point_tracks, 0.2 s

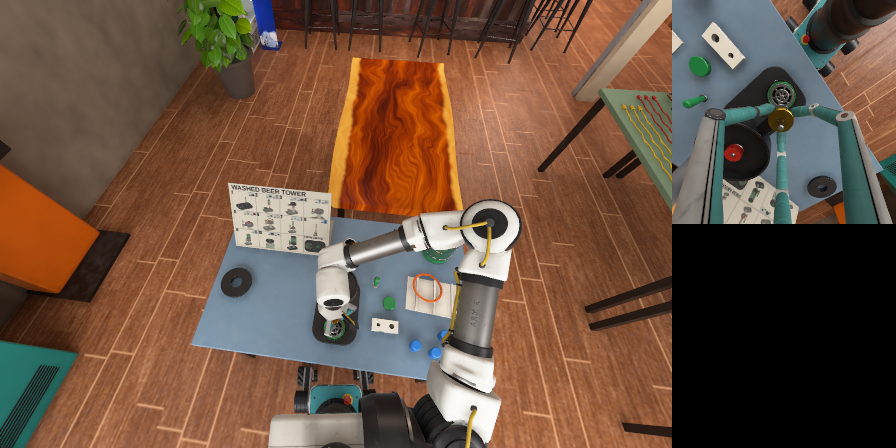R -7 310 894, 0 55 84, -97 19 -12, 32, tips 0 -24 199, 14 10 197, -25 9 199. Base. Camera 1114, 0 -53 -85
0: (332.5, 307.8, 0.793)
1: (340.7, 316.5, 0.897)
2: (325.0, 320.3, 0.891)
3: (0.000, -0.024, 0.199)
4: (0.014, 0.010, 0.197)
5: (-0.025, 0.009, 0.199)
base: (0.000, 0.000, 0.000)

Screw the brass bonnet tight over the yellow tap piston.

0: (332.8, 306.5, 0.792)
1: (338.8, 316.5, 0.894)
2: (327.4, 317.1, 0.893)
3: (-0.001, -0.004, 0.193)
4: (0.000, 0.005, 0.193)
5: (0.005, -0.004, 0.189)
